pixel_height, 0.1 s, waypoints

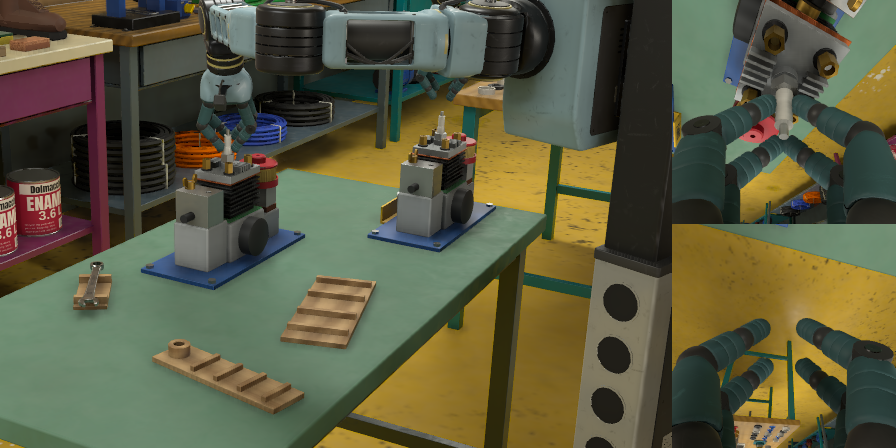R 233 429 2150, 7 96 29, -97 0 23, 19, tips 19 -18 131, 19 17 131, -19 17 131, -19 -17 131. L -165 446 1753, 2 96 28, -100 1 4, 8, tips 19 12 130, 19 -12 131, -19 -6 129, -19 5 128. Base. Camera 648, 1 32 95, 100 -3 0

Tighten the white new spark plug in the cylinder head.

R442088220500499500499t500500500i500499500m500500500r500501500 L235139202501602500492t499491496i500515493m500510495r500490495 B500500500
